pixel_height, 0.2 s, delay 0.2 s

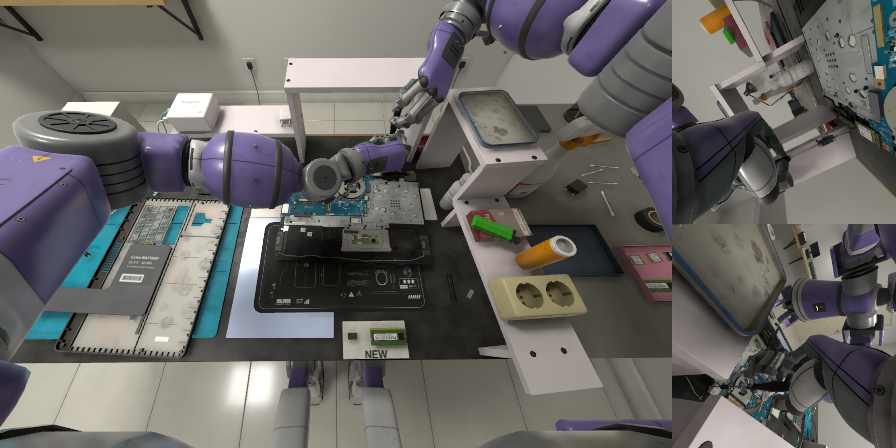R 125 296 395, -56 82 7, -10 1 -99, 21, tips 15 29 125, 23 64 125, 6 65 125, -10 40 66. L 125 359 402, 29 14 95, -96 5 29, 0, tips 18 -37 105, 19 -54 108, 7 -45 63, -10 -43 56. Base. Head 0 63. Camera 500, 0 89 46, 100 0 0

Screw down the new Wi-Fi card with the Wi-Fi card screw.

R398113204500500500488t500508499i500496500m500496500r500500499 L391137140500500500501t505475482i508527473m500500500r500500500 E500499
